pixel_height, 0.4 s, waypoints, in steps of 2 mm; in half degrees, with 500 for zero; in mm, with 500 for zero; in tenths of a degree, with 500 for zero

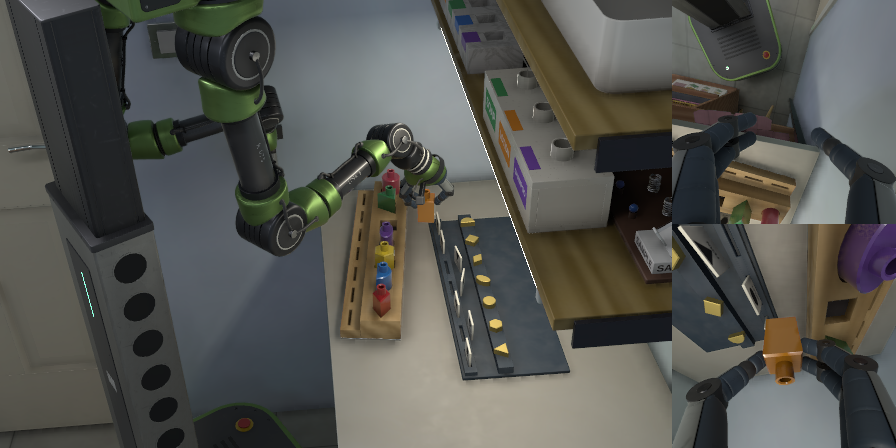R 140 1179 1706, 5 91 40, -99 0 13, 32, tips 0 -25 145, 12 24 146, -12 24 147. L -220 1169 1813, 0 100 0, -19 0 98, 60, tips 0 39 145, 12 -38 146, -12 -38 146. Base. Camera 2108, -3 59 81, 100 5 0

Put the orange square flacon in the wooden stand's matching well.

R389199463500494501485t500513496i500489497m500489497 L268176470500500500501t500501500i500500500m500500500 B500500500
